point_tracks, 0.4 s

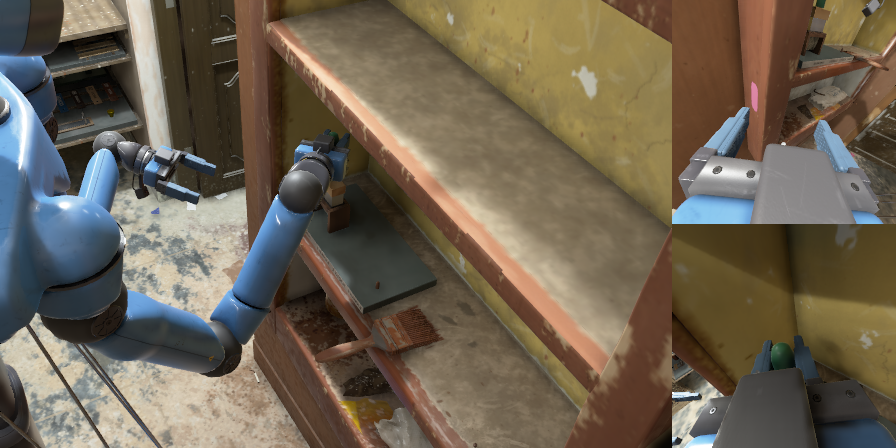R 0 -167 1439, 27 -50 82, 96 22 -19, 29. L -306 -93 1653, 93 36 2, -24 66 -72, 94. Base. Camera 2235, 4 -73 -68
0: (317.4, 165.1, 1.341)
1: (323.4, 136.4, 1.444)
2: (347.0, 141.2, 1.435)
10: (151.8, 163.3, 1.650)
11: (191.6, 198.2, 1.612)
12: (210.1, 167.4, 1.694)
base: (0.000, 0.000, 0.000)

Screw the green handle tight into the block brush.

0: (294.7, 155.7, 1.360)
1: (336.9, 138.7, 1.440)
2: (343.8, 143.4, 1.430)
